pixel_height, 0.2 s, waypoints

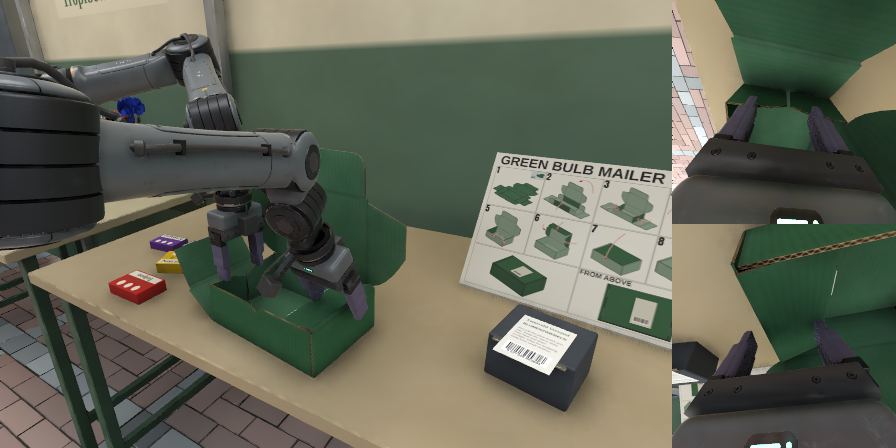R -7 368 587, 25 91 34, -79 -1 61, 81. L -198 369 723, 0 100 -1, 62 1 78, 71. Base. Camera 458, -1 37 93, 100 3 0

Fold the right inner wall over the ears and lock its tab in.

R341315060504500496469 L241268081501501500499 B500500500
